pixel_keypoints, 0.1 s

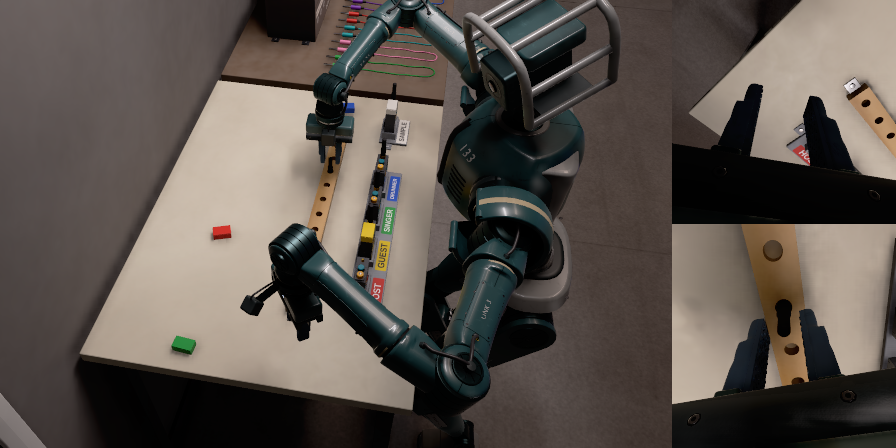R -14 -166 1574, 0 66 75, 99 9 -8, 26. L -67 175 1100, -2 66 75, -42 -69 59, 35. Base. Camera 1995, 1 -66 -75

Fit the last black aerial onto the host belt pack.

R493351508489406506498407508 L459587500
